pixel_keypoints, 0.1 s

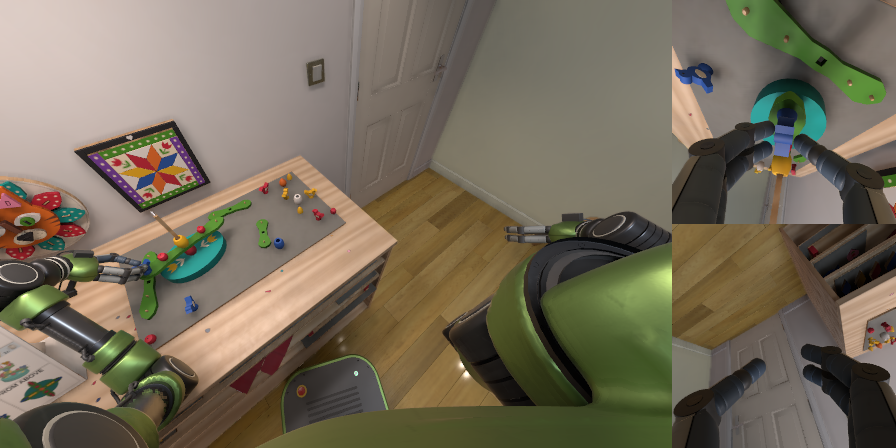R 502 23 619, -32 1 95, -94 9 -32, 35, tips 0 -27 146, 12 25 147, -12 26 147. L -570 122 640, 42 17 89, -77 -45 45, 19, tips 0 18 145, 12 -18 147, -12 -18 147. Base. Camera 718, 0 -60 -80

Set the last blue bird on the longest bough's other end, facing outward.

R736513500685510498673512502t500500500i500501500m500500500 L231555461292549472298564463t500505500i500494500m500494500 B500500500
